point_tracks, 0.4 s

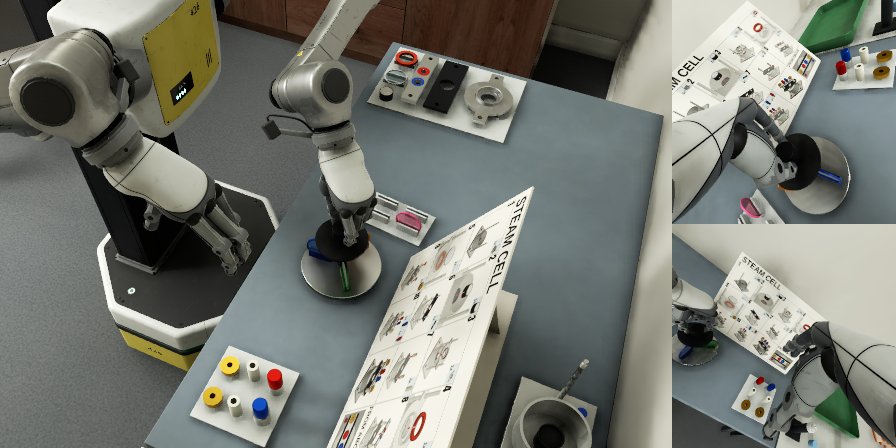R -170 11 779, -1 61 79, 92 32 -23, 104, tips 9 -10 133, 25 112 135, 7 113 135, -11 113 131. L 10 8 1036, -1 61 79, -46 -71 54, 14, tips 15 -31 134, 17 -73 135, 7 -49 67, -11 -46 60. Camera 933, 1 -61 -79
0: (177.8, 165.5, 0.684)
1: (152.6, 216.3, 0.794)
2: (240.6, 249.1, 0.765)
3: (0.009, -0.010, 0.133)
4: (0.025, 0.112, 0.135)
5: (0.007, 0.113, 0.135)
6: (-0.011, 0.113, 0.131)
10: (342.7, 178.5, 0.941)
11: (336.3, 220.5, 1.045)
12: (345.8, 235.2, 1.027)
13: (0.015, -0.031, 0.134)
14: (0.017, -0.073, 0.135)
15: (0.007, -0.049, 0.067)
16: (-0.011, -0.046, 0.060)

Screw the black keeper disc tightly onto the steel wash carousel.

0: (178.2, 165.2, 0.684)
1: (152.8, 216.0, 0.794)
2: (240.9, 248.9, 0.765)
10: (345.5, 178.3, 0.946)
11: (339.5, 224.2, 1.045)
12: (345.2, 233.0, 1.033)
13: (0.017, -0.049, 0.129)
14: (0.019, -0.055, 0.130)
15: (0.007, -0.048, 0.068)
